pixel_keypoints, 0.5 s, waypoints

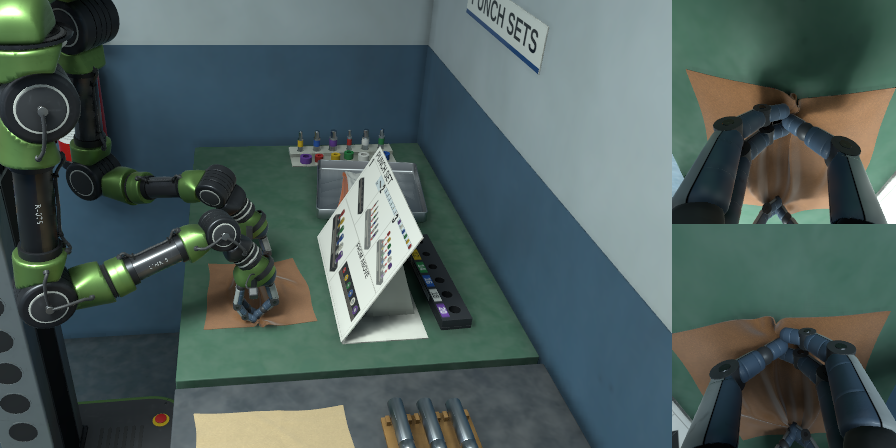R -179 200 1502, -5 85 52, -99 4 -16, 0, tips 0 -5 141, 12 4 143, -12 -2 144. L -211 102 1656, -5 85 52, 99 -4 16, 0, tips 0 7 141, 12 -3 142, -12 1 144. Base. Camera 1798, 4 -85 -52

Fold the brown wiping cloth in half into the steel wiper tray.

R418553491t500512494i500491497m500486493 L412485493417549493409549493t500487494i500507497m500515493
